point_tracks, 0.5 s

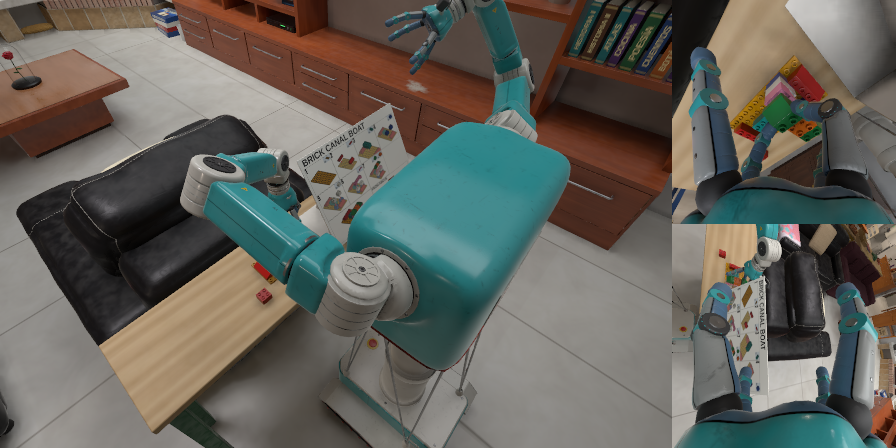R 166 -440 873, -81 53 27, -24 -71 66, 126, tips 0 -73 123, 72 0 123, 0 72 123, -72 0 123. L -143 -5 1039, 9 72 69, 70 -54 46, 25, tips 0 19 122, 85 0 118, 0 -20 122, -80 0 120. Base. Camera 858, -2 -67 -74
0: (444.2, 13.8, 0.840)
1: (412.7, 58.8, 0.825)
2: (391.2, 36.4, 0.921)
3: (0.000, -0.073, 0.123)
4: (0.072, 0.000, 0.123)
5: (0.000, 0.072, 0.123)
6: (-0.072, 0.000, 0.123)
10: (278.9, 189.7, 0.956)
11: (292.7, 217.3, 1.050)
12: (281.2, 225.4, 1.029)
13: (0.000, 0.019, 0.122)
14: (0.085, 0.000, 0.118)
15: (0.000, -0.020, 0.122)
16: (-0.080, 0.000, 0.120)
base: (0.000, 0.000, 0.000)

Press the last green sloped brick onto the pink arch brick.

0: (444.2, 13.8, 0.840)
1: (412.8, 58.8, 0.825)
2: (391.3, 36.4, 0.921)
10: (279.2, 191.2, 0.960)
11: (291.2, 219.8, 1.050)
12: (283.3, 225.3, 1.036)
13: (0.000, -0.006, 0.108)
15: (0.000, 0.013, 0.099)
16: (-0.084, 0.000, 0.117)
